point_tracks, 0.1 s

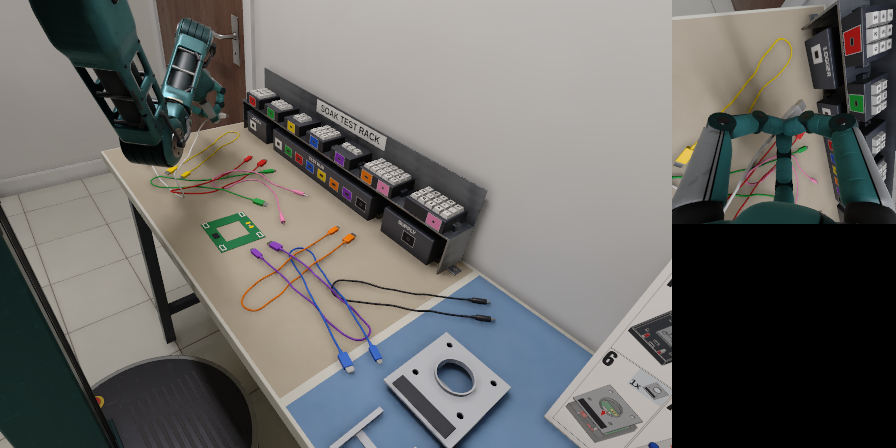R -314 -282 1055, 21 43 88, 98 -4 -22, 0, tips 0 -9 137, 6 3 136, -8 5 137. Base. Camera 554, 9 -79 -60
0: (190.6, 81.2, 0.950)
1: (211.4, 115.5, 1.058)
2: (218.3, 114.8, 1.053)
3: (0.000, -0.009, 0.137)
4: (0.006, 0.003, 0.136)
5: (-0.008, 0.005, 0.137)
base: (0.000, 0.000, 0.000)

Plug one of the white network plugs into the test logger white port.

0: (198.0, 87.1, 1.004)
1: (220.8, 118.5, 1.110)
2: (227.0, 117.9, 1.104)
3: (0.000, 0.000, 0.131)
4: (-0.003, -0.002, 0.128)
5: (0.003, -0.002, 0.128)
